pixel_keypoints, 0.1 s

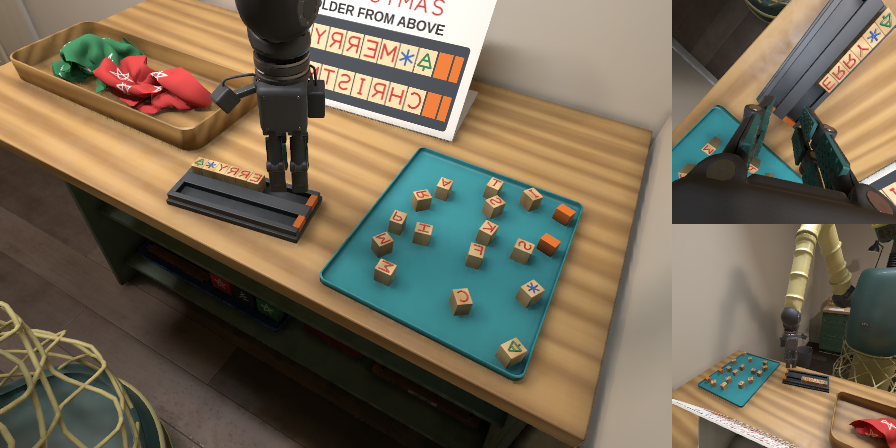R -65 -76 653, -2 68 73, -2 -73 68, 35. Base. Camera 523, 1 -69 -73

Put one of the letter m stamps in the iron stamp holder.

R475325453483462460471422458 B500500500
